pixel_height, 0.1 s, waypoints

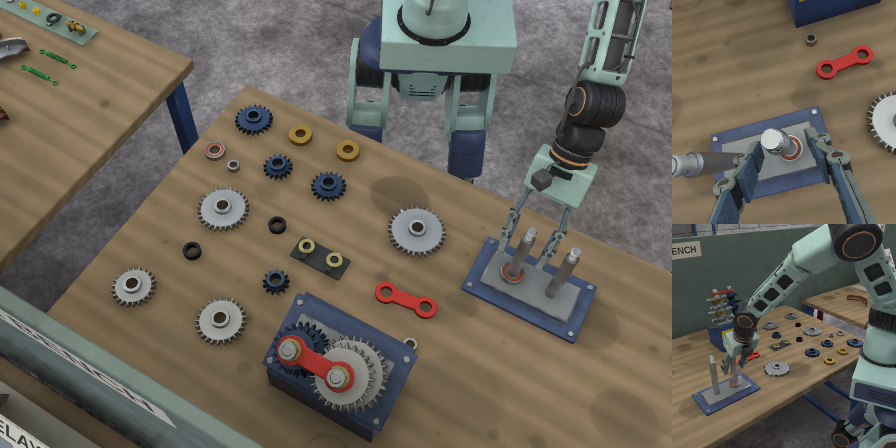R 328 1022 578, -23 88 -40, -86 0 51, 57. Base. Camera 1131, 0 85 52, 100 0 0

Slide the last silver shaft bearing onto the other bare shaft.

R528239142500500500500 B500500500
